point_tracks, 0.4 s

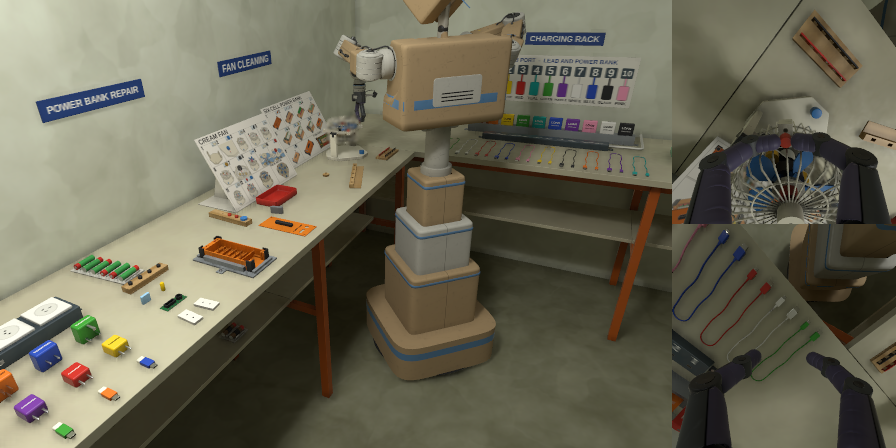R 588 -532 2175, 4 89 45, -96 16 -22, 52, tips 0 -35 146, 0 34 147. L 117 -494 2243, 5 90 44, 26 42 -87, 10, tips 0 15 129, 0 -11 130. Base. Camera 1587, -4 -89 -46
0: (462.5, 83.3, 2.121)
1: (467.3, 108.7, 2.184)
2: (453.4, 110.4, 2.167)
3: (0.000, -0.035, 0.146)
4: (0.000, 0.034, 0.147)
10: (358.5, 95.7, 2.190)
11: (360.0, 121.6, 2.230)
12: (358.2, 120.2, 2.256)
13: (0.000, 0.015, 0.129)
14: (0.000, -0.011, 0.130)
base: (0.000, 0.000, 0.000)

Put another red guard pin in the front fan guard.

0: (462.5, 83.3, 2.121)
1: (467.3, 108.7, 2.184)
2: (453.5, 110.4, 2.168)
3: (0.000, -0.034, 0.146)
10: (358.6, 96.5, 2.191)
11: (359.8, 122.1, 2.235)
12: (358.5, 121.2, 2.253)
13: (0.000, 0.012, 0.128)
14: (0.000, -0.006, 0.128)
